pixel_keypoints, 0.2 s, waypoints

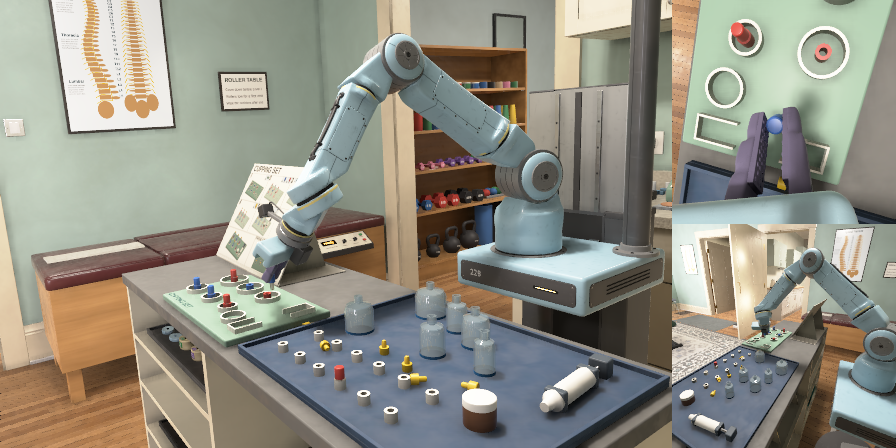R -121 96 1055, -43 78 45, 54 -18 82, 13. Base. Camera 373, -6 -98 -18

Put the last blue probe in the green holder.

R451495550424565551433560545 B500500500
